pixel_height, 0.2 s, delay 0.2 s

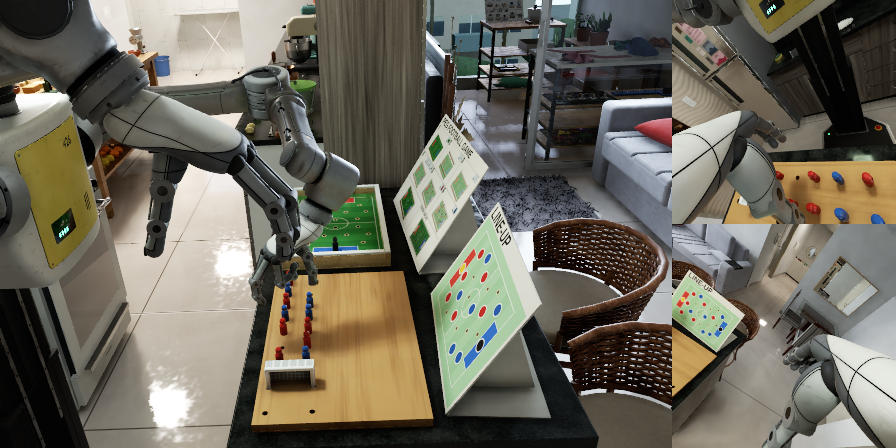R -120 247 469, 0 100 0, 100 0 0, 104, tips 9 -10 133, 25 112 135, 7 113 135, -11 113 131. L -124 598 922, -1 100 0, 85 1 53, 96, tips 10 5 133, 26 -107 135, 7 -107 135, -11 -44 71. Base. Camera 730, -2 45 89, 100 5 0

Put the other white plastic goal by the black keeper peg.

R219237483 L285311129500535500501t500500500m500500500r500500500 B500500500
